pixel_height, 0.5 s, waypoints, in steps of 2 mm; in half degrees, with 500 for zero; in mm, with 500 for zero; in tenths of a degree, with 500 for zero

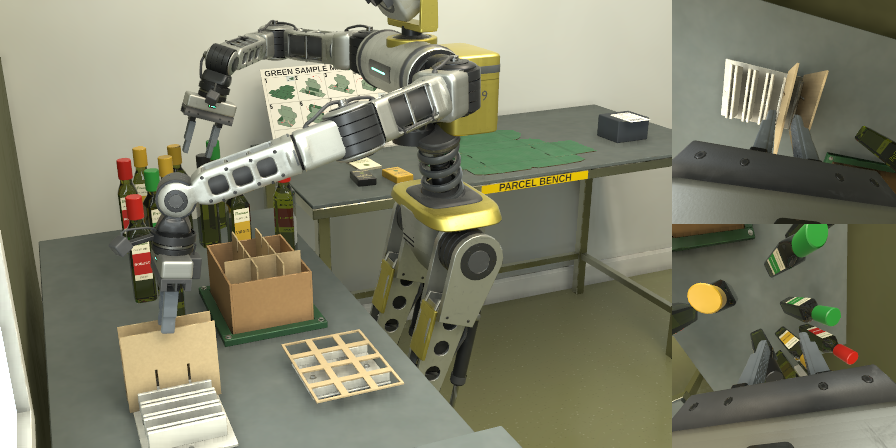R -326 499 1824, -32 94 -12, -88 -34 -32, 42. L -287 607 1191, -16 98 -8, -34 2 94, 22. Base. Camera 1522, -1 35 94, 100 3 0

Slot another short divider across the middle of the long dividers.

R196149511500500498500 L168340440500500500500 B500500500
